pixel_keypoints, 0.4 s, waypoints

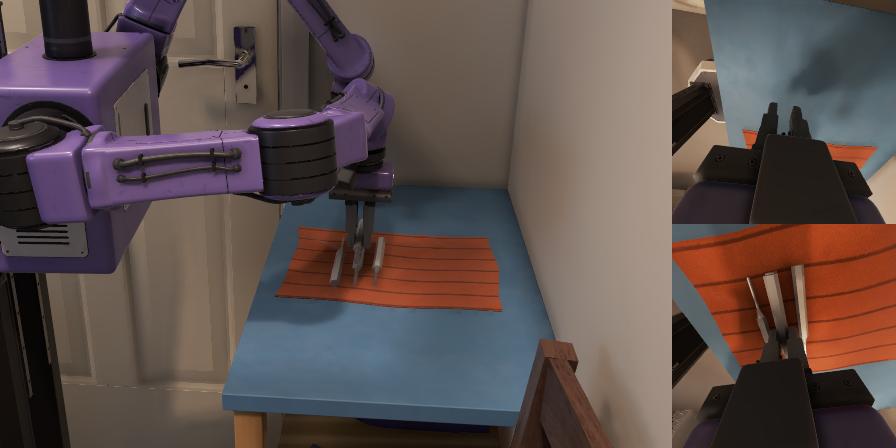R 37 23 1292, -2 91 41, 99 6 -9, 14. L 21 -91 1491, -2 91 41, 99 6 -10, 20. Base. Camera 1377, 2 -91 -41

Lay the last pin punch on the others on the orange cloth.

R524430506515535506527536507 L512329500522425500500423500 B500500499
